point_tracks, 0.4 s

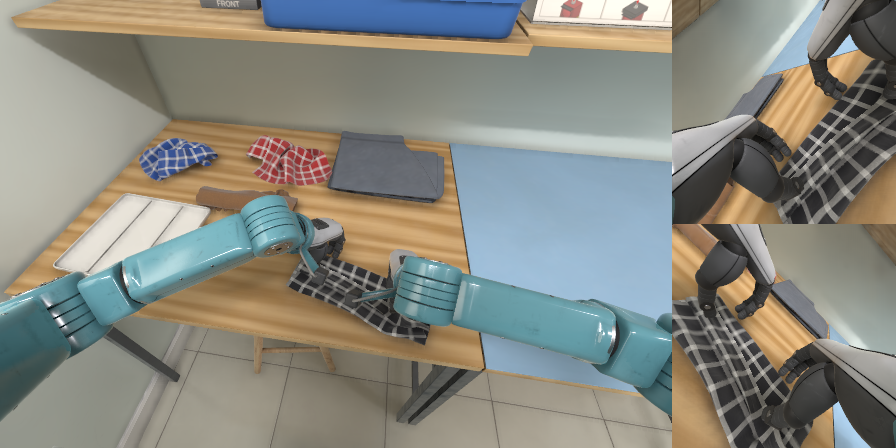R 109 128 568, -1 67 74, 19 -73 66, 49, tips 15 16 125, 21 81 126, 4 79 126. L -20 74 614, 0 66 75, -56 62 -55, 35, tips 15 -23 124, 21 -72 125, 4 -74 125. Base. Head 9 49. Camera 1332, 0 -66 -75
0: (404.6, 253.3, 0.479)
1: (392.0, 307.9, 0.545)
2: (394.2, 275.7, 0.591)
3: (0.015, 0.016, 0.125)
4: (0.021, 0.081, 0.126)
5: (0.004, 0.079, 0.126)
10: (323.9, 220.1, 0.524)
11: (317.1, 269.1, 0.599)
12: (332.9, 250.4, 0.629)
13: (0.015, -0.023, 0.124)
14: (0.021, -0.072, 0.125)
15: (0.004, -0.074, 0.125)
base: (0.000, 0.000, 0.000)
head: (0.151, 0.851)

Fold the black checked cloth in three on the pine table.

0: (404.2, 257.1, 0.472)
1: (391.0, 305.9, 0.547)
2: (394.4, 282.3, 0.579)
3: (0.015, 0.025, 0.125)
4: (0.021, 0.069, 0.126)
5: (0.004, 0.069, 0.126)
10: (328.2, 218.7, 0.524)
11: (322.4, 264.7, 0.605)
12: (335.9, 251.0, 0.626)
13: (0.015, -0.027, 0.124)
14: (0.021, -0.064, 0.125)
15: (0.004, -0.065, 0.125)
